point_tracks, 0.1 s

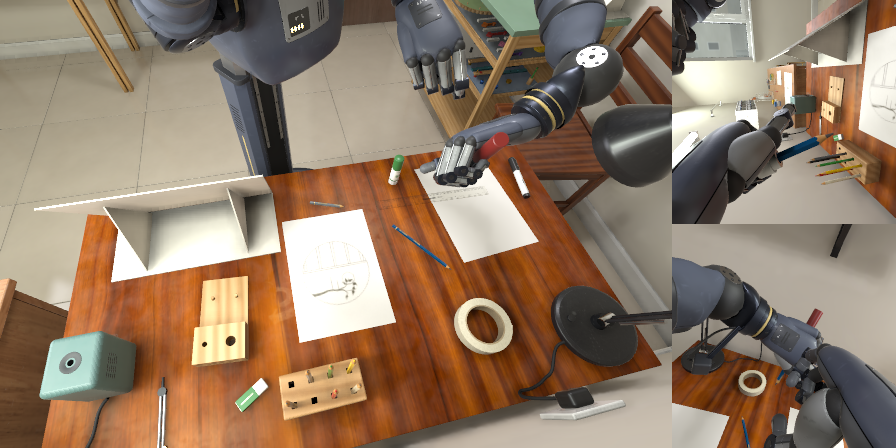R 175 -206 498, 38 56 74, 12 76 -64, 20, tips 17 23 106, 17 71 107, 6 44 74, -10 40 66, -22 39 60. L 174 -30 467, -23 96 17, 97 24 -4, 0, tips 65 -95 79, 22 -47 74, 5 -46 71, -12 -44 66, -29 -43 61. Base. Camera 708, 3 -51 -86
0: (437.1, 7.5, 0.410)
1: (444.6, 83.0, 0.511)
2: (453.7, 95.8, 0.486)
3: (0.017, 0.023, 0.106)
4: (0.017, 0.071, 0.107)
5: (0.006, 0.044, 0.074)
6: (-0.010, 0.040, 0.066)
7: (-0.022, 0.039, 0.060)
10: (481.6, 118.0, 0.447)
11: (462.6, 204.0, 0.467)
12: (449.0, 200.7, 0.468)
13: (0.065, -0.095, 0.079)
14: (0.022, -0.047, 0.074)
15: (0.005, -0.046, 0.071)
16: (-0.012, -0.044, 0.066)
17: (-0.029, -0.043, 0.061)
base: (0.000, 0.000, 0.000)

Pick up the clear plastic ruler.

0: (437.1, 7.4, 0.410)
1: (444.5, 82.9, 0.511)
2: (453.7, 95.8, 0.485)
3: (0.017, 0.022, 0.106)
5: (0.007, 0.044, 0.075)
6: (-0.010, 0.040, 0.067)
7: (-0.021, 0.039, 0.060)
10: (481.6, 117.9, 0.446)
11: (462.6, 203.9, 0.467)
12: (449.0, 200.6, 0.468)
13: (0.064, -0.096, 0.079)
14: (0.022, -0.047, 0.071)
15: (0.005, -0.047, 0.068)
16: (-0.012, -0.044, 0.063)
17: (-0.029, -0.043, 0.060)
base: (0.000, 0.000, 0.019)
